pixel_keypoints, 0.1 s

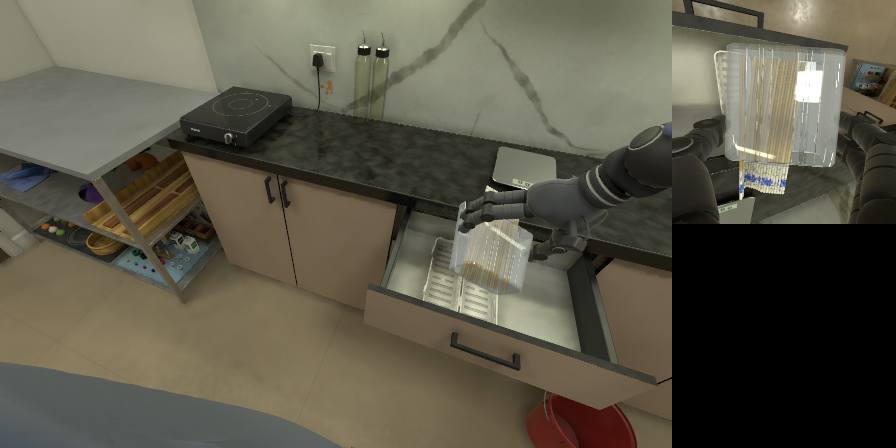R 323 25 577, -28 40 87, -89 -46 -7, 129, tips 0 -79 177, 15 72 178, -15 73 178. Base. Camera 1362, -1 -70 -71

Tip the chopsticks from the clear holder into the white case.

R718477500690540499633494501t500526503i500481501m500479501 B502482511
